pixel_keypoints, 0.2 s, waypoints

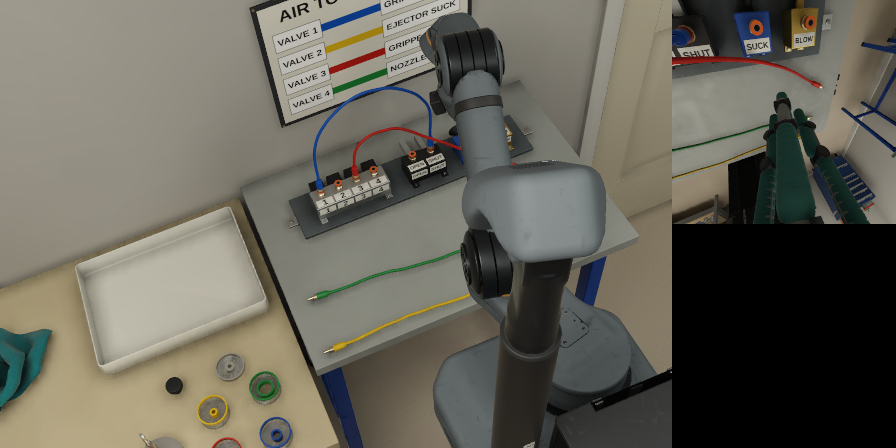R 312 -154 1642, 41 54 73, 47 -81 33, 28. Base. Camera 1403, -13 -57 -81

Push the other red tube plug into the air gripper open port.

R642326514662396508673368506 B500500500
